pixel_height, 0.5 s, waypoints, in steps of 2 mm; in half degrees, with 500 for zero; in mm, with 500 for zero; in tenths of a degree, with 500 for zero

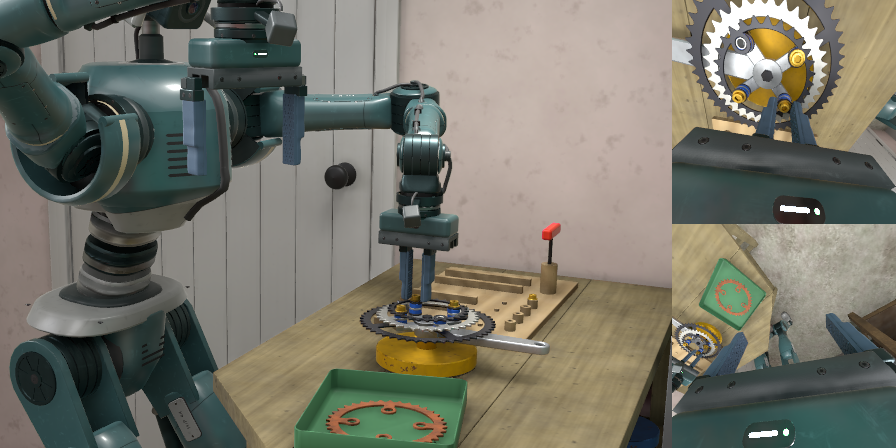R -91 133 996, 0 100 1, -74 0 -67, 110. L 127 391 1423, 0 100 0, -90 0 43, 20. Base. Camera 1339, 0 20 98, 100 -1 0

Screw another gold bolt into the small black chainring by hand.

R245157603 L416290474500382500500
